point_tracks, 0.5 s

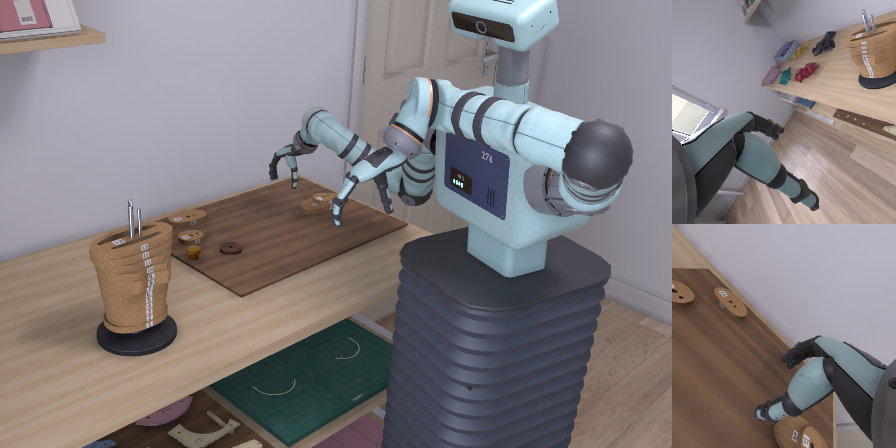R -138 -116 2049, -11 92 39, -73 -34 60, 65, tips 13 1 105, 17 78 105, 3 78 106. L 43 -17 1248, -6 90 42, 86 -17 48, 81, tips 13 10 103, 18 -89 104, 3 -90 105. Base. Camera 1668, 6 -90 -42
0: (286.5, 135.3, 2.003)
1: (293.8, 184.0, 2.024)
2: (271.7, 174.2, 2.075)
3: (0.013, 0.001, 0.105)
4: (0.017, 0.078, 0.105)
5: (0.003, 0.078, 0.106)
10: (368.2, 141.2, 1.197)
11: (388.2, 207.3, 1.272)
12: (335.1, 217.3, 1.224)
13: (0.013, 0.010, 0.103)
14: (0.018, -0.089, 0.104)
15: (0.003, -0.090, 0.105)
base: (0.000, 0.000, 0.000)

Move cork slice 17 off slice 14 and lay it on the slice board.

0: (314.3, 137.0, 2.093)
1: (322.7, 183.3, 2.117)
2: (300.8, 174.0, 2.169)
3: (0.013, 0.000, 0.104)
10: (368.2, 141.2, 1.197)
11: (388.1, 207.4, 1.272)
12: (335.1, 217.3, 1.224)
